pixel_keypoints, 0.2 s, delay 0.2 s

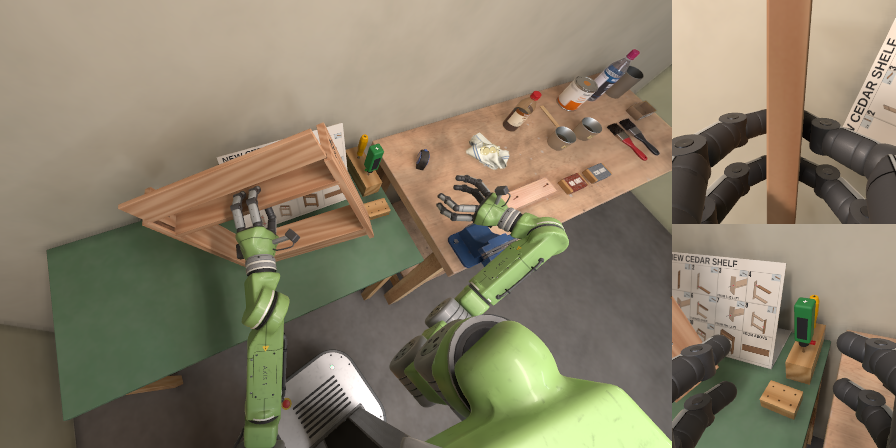R 324 -89 862, -71 -48 52, 69 -61 39, 71, tips 18 -44 147, 18 44 147, -18 44 147, -18 -43 146. L -185 -61 682, -20 -89 41, 28 34 90, 8, tips 18 11 146, 18 -13 146, -18 -13 146, -18 11 145. Base. Camera 1035, 11 -43 -90

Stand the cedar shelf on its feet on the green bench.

R654480500603467498622437502i500500500m500500500r500500500 L458527544452460535450454547t500463474i500550459m500550458r500453462 B500500500
